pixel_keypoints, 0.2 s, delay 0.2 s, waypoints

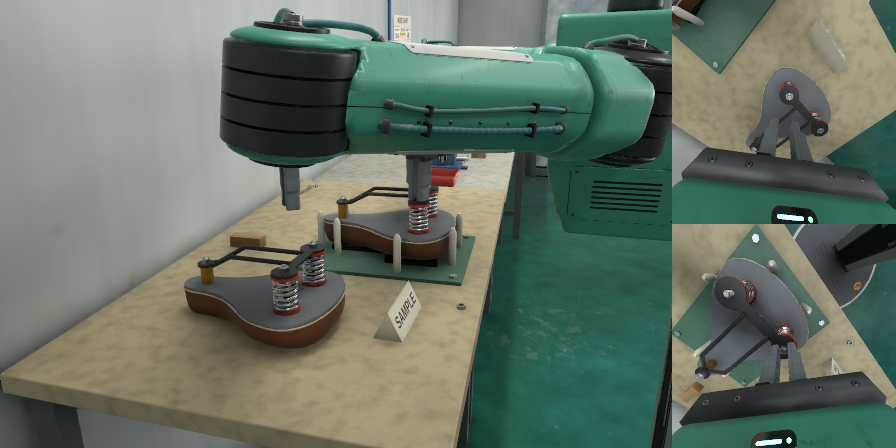R 149 -56 1040, 3 95 30, 65 21 -73, 12. L -67 -36 860, 3 95 31, 29 29 -91, 17. Base. Camera 414, -3 -95 -31

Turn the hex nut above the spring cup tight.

R582353499579450497583454502 L449342501457467500452458500 B500500500
